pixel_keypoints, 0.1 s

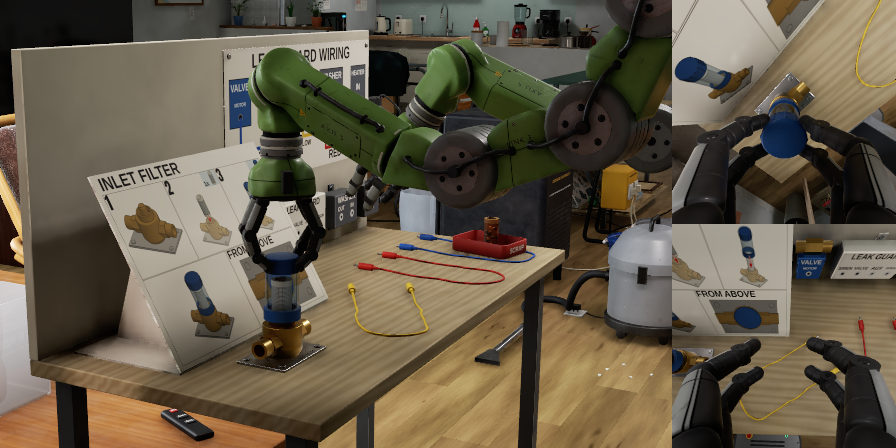R 56 -51 1709, -52 75 42, 45 -19 88, 50, tips 18 -33 147, 18 33 147, -18 32 146, -18 -33 146. L -77 51 1490, -1 98 21, 97 -4 24, 31, tips 18 24 145, 18 -23 145, -18 -23 145, -18 23 145. Base. Camera 511, 0 -98 -21

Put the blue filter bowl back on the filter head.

R573367500t500500500i500500500m500500500r500500500 L445430500458554494433553506t499480492i503527489m503528488r503473489 B500500500
